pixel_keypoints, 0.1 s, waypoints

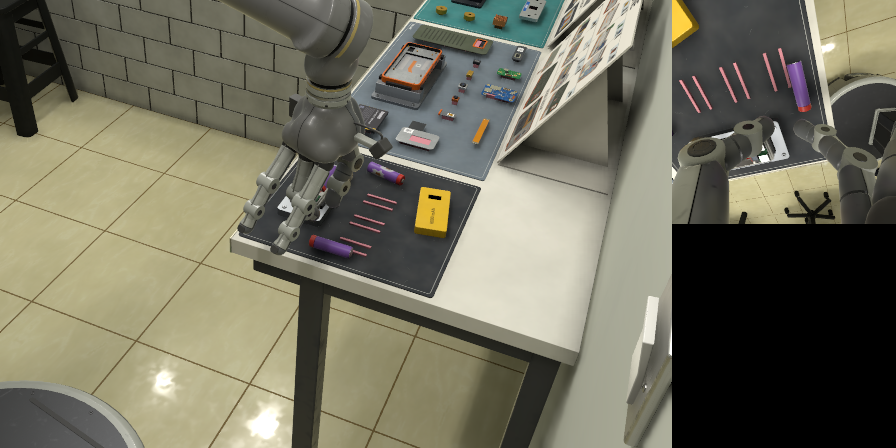R -19 -33 1122, -5 76 65, -66 46 -59, 21, tips 0 -23 176, 30 122 160, 0 21 178, -30 124 157. Camera 751, 7 -77 -63

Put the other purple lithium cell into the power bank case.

R488385486492475491478500483t500501500i500504496m500500500r500500501
